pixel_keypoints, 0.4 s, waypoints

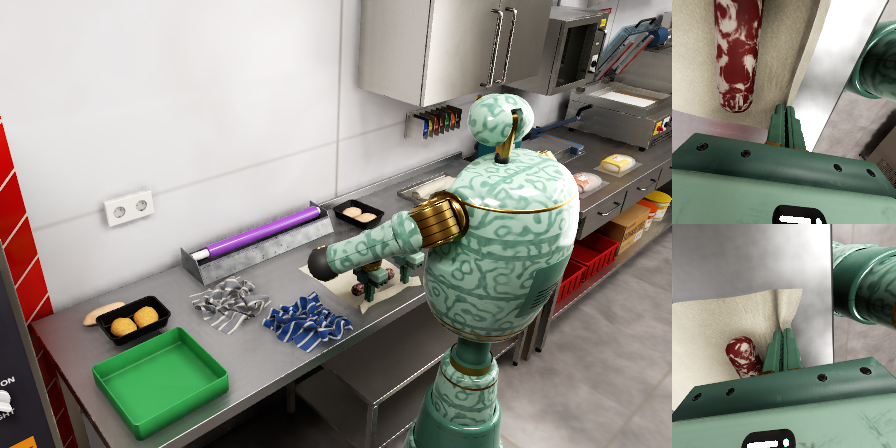R 234 188 1908, -3 88 48, 67 37 -64, 2. L 107 237 1810, -2 87 48, 67 37 -64, 2. Base. Camera 1105, 3 -88 -48

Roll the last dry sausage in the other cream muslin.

R569529498563570500569577497 L533553498534603496527596500 B500500500
